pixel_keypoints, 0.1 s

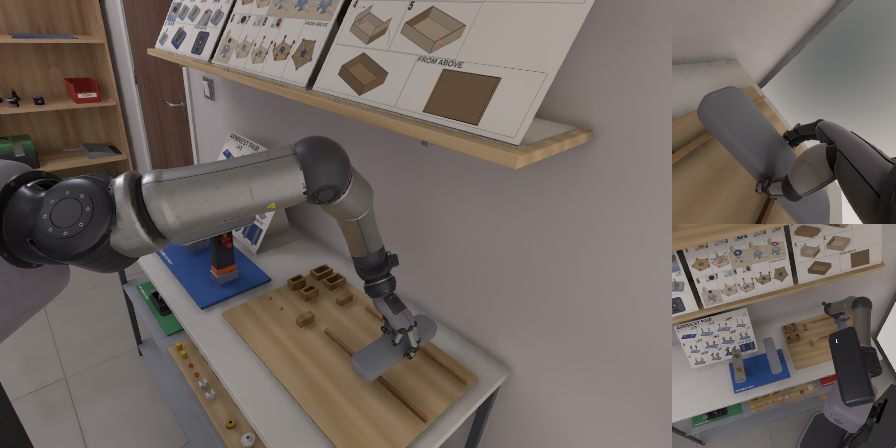R 124 243 795, -6 88 48, 65 40 -65, 51, tips 13 8 105, 20 72 105, 5 72 105, -9 35 47. Base. Camera 655, 5 -88 -47

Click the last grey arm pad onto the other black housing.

R566602504548660497568684509t504547483i498474495m499474492r500500501 B530532500
